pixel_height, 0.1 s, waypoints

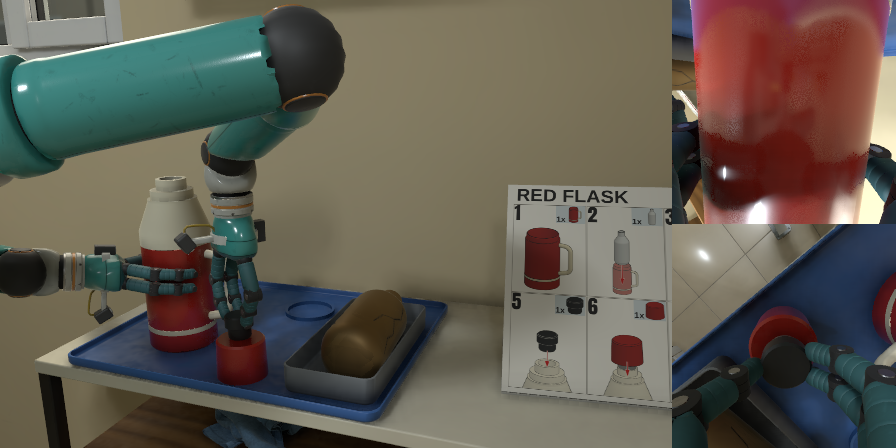R -149 331 852, 0 100 0, -55 0 84, 32, tips 0 -25 145, 12 24 146, -12 24 146. L -266 305 983, 90 14 40, -41 -1 91, 104, tips 0 61 146, 12 -61 147, -12 -60 147. Base. Camera 431, -1 23 97, 100 3 0

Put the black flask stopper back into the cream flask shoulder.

R237299120500501500486t500535482i500471488m500470488 L178270125500500501486t500457497i500536499m500536499 B500500500
